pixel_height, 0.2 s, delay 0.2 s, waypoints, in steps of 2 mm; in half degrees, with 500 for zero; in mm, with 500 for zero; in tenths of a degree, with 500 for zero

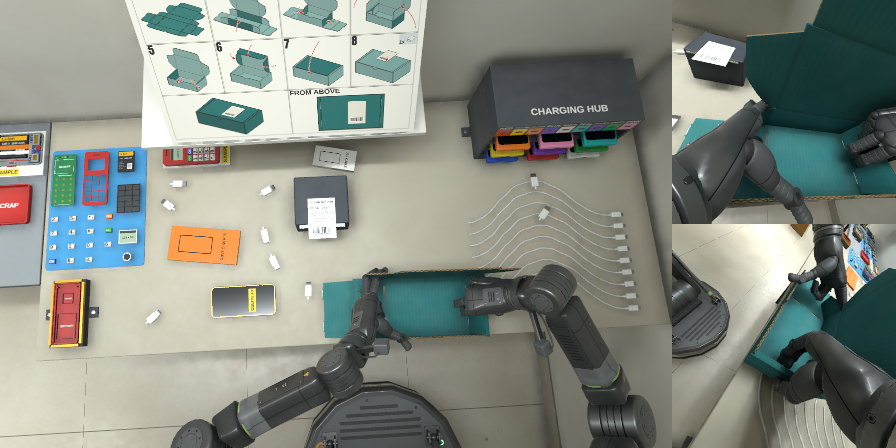R 313 1123 65, 17 99 0, -98 17 -3, 20, tips 16 34 122, 24 68 125, 6 69 123, -10 41 61, -22 40 55. L 136 1117 65, 76 64 13, 27 -13 -95, 96, tips 18 38 105, 21 -131 106, 5 -132 107, -9 -33 67, -20 -33 63. Base. Camera 1984, 0 98 22, 100 0 0

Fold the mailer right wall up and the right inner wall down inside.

R480306430500500500480t501513496i499491498m500495499r500501499l500500499 L397306431501500501500t497499501i500501500m499500500r500500500l501500500 B500500500
